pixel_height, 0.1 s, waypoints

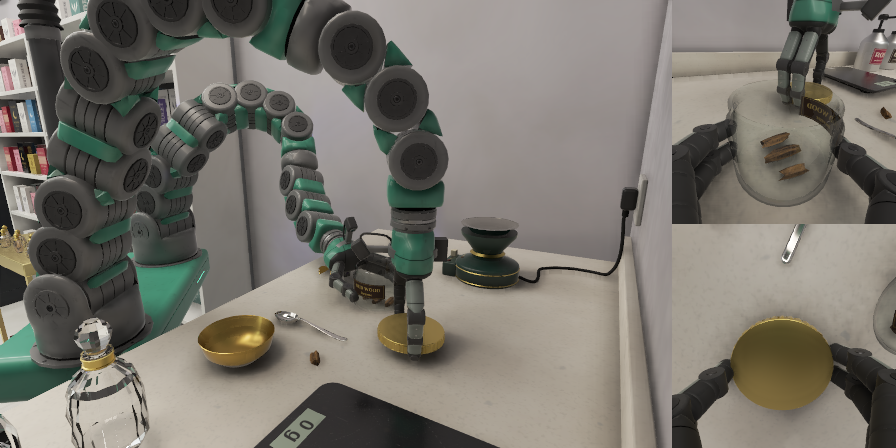R 98 289 517, -1 100 0, 8 0 100, 85, tips 0 -54 145, 12 48 146, -12 48 146. L 65 292 661, 46 24 -85, -88 0 -47, 85, tips 0 51 146, 12 -51 147, -12 -50 147. Camera 317, -1 25 97, 100 3 0

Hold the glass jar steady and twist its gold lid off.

R410333017500499499485t500519499i500484499m500484499 L376287025500500500485t500467495i500526498m500526498
